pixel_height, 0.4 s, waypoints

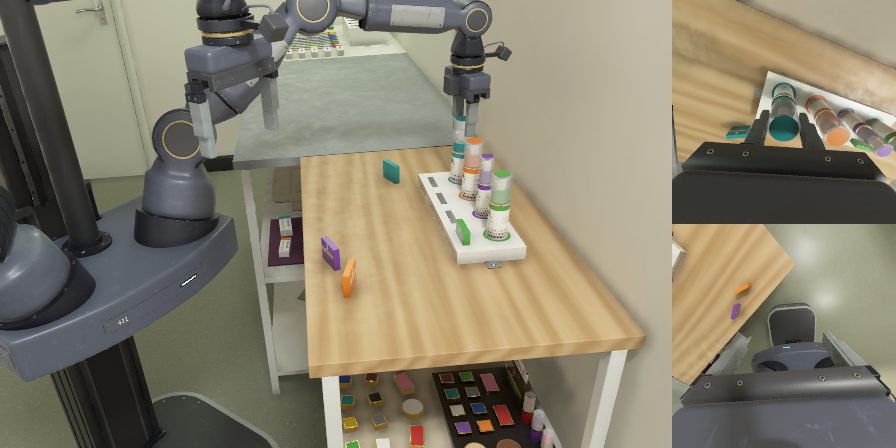R -142 254 734, 0 100 0, -59 0 -81, 110. L 251 415 1166, 0 100 0, 31 0 -95, 41. Base. Camera 564, -3 48 88, 100 5 0

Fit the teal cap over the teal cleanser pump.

R241133309500500500500 L463129143500500500494 B500500500
